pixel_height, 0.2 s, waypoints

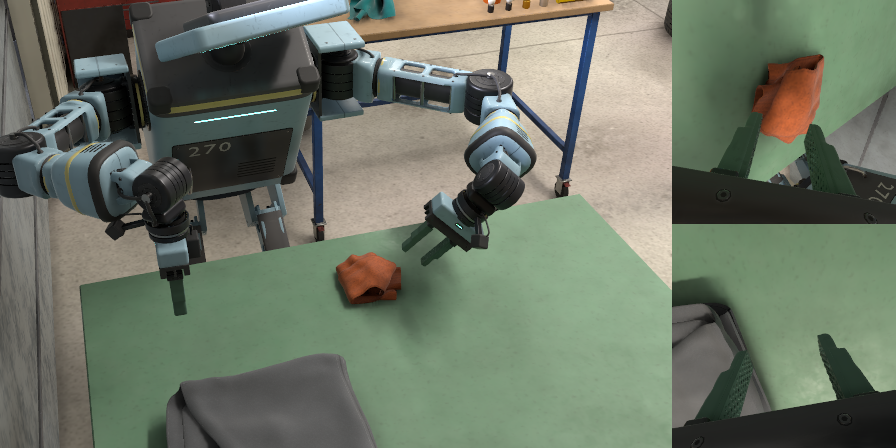R -264 927 1075, 2 100 -9, -24 9 97, 61. L 154 1001 1287, -67 75 1, -75 -67 3, 40. Base. Camera 1091, 0 59 81, 100 0 0

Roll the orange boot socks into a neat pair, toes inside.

R178295163 L415251091500499497500 B500500500
